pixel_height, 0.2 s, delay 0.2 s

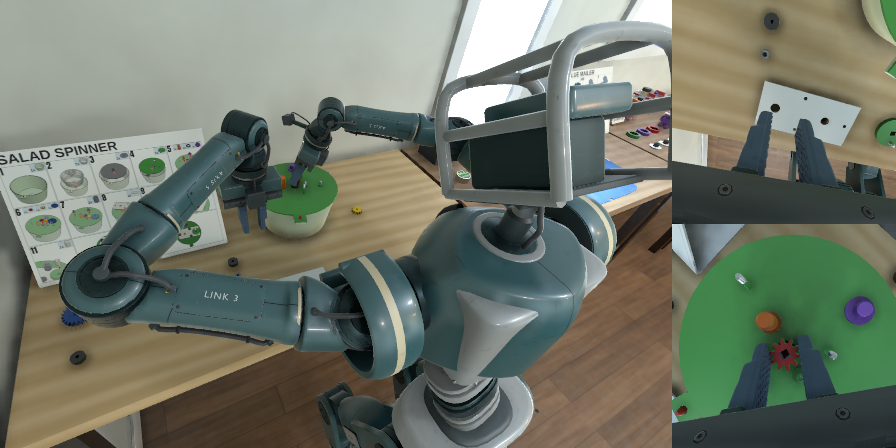R -64 544 769, -40 92 5, 13 0 99, 27. L -128 494 519, -1 100 -1, 90 1 44, 23. Base. Camera 695, 6 68 73, 100 -9 0

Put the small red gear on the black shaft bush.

R294178145500500500474 B500500500
